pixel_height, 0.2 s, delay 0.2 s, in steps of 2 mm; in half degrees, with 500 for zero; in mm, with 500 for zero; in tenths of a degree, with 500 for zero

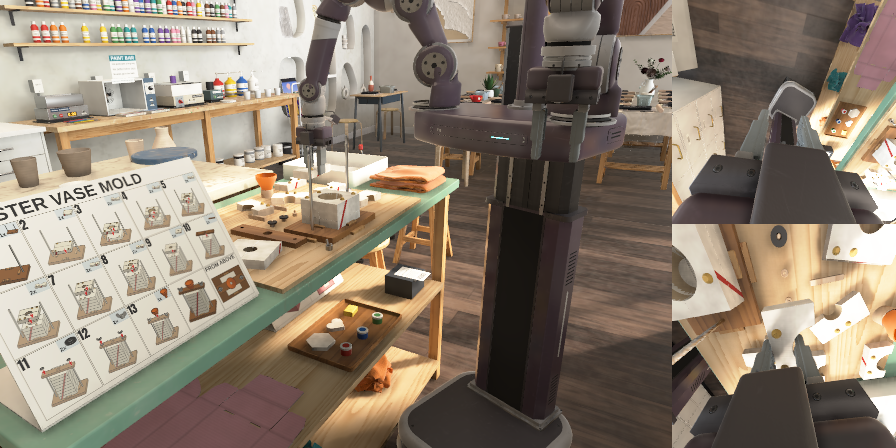R -68 315 1357, 0 100 1, -85 -1 53, 30. L 330 151 722, 0 100 1, -86 0 52, 42. Base. Camera 1307, -1 34 94, 100 3 0

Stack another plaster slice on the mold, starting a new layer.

R322170507499500500490 L555151578500500500500 B500500500
